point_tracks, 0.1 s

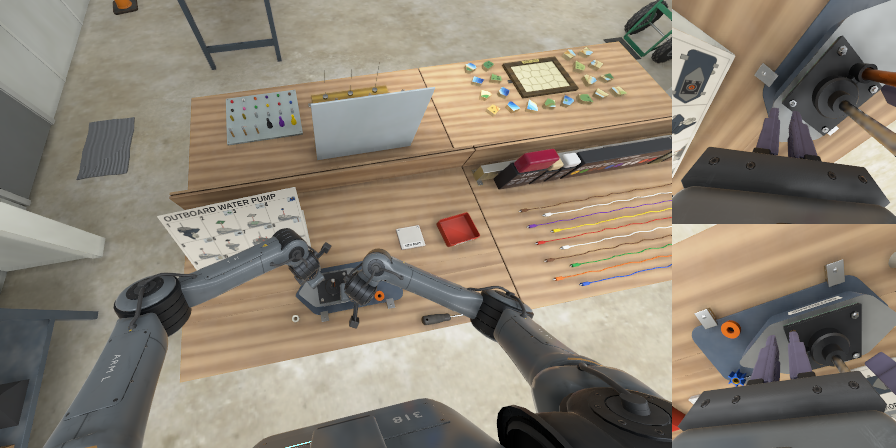R 58 240 832, -3 35 94, -100 4 -5, 17. L -80 185 851, 3 37 93, 65 70 -30, 17. Base. Head -12 69. Camera 966, 0 -36 -93
0: (355.9, 289.9, 0.720)
1: (357.5, 292.7, 0.833)
2: (346.6, 293.3, 0.831)
10: (307.3, 269.3, 0.740)
11: (315.3, 280.1, 0.845)
12: (308.8, 272.0, 0.857)
base: (0.000, 0.000, 0.000)
head: (-0.202, 1.200)

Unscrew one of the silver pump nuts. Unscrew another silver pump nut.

0: (353.2, 290.3, 0.722)
1: (354.4, 295.4, 0.833)
2: (344.4, 290.8, 0.837)
10: (313.1, 269.5, 0.748)
11: (320.6, 280.4, 0.854)
12: (314.1, 272.4, 0.865)
